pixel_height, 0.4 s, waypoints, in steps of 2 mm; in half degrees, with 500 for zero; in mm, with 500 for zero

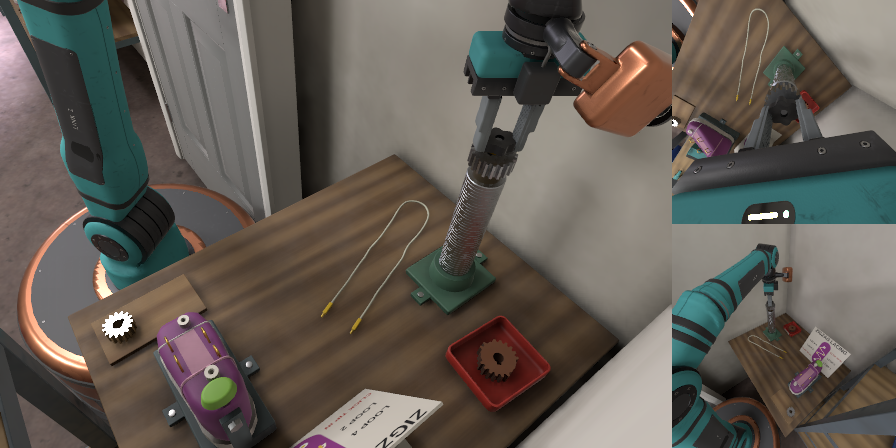R 198 343 430, 0 100 0, 100 0 2, 34. Camera 1373, 1 76 65, 100 -2 0

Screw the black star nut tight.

R499137515500619500466
